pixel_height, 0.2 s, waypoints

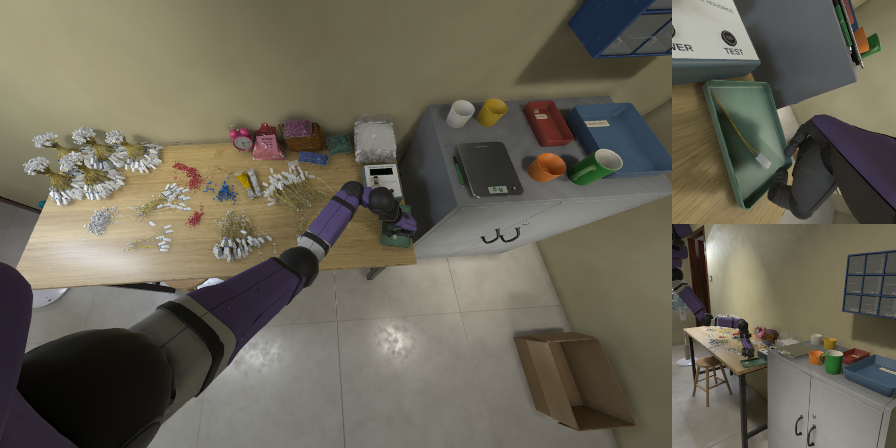R 220 766 257, -2 93 -37, 94 14 30, 4, tips 17 31 104, 18 64 105, 7 36 86, -9 32 78, -18 32 70. Base. Camera 813, 0 93 36, 100 0 0

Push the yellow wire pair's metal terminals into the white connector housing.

R397233053515467502499t500500500i500500500m500500500r500500499l501500501
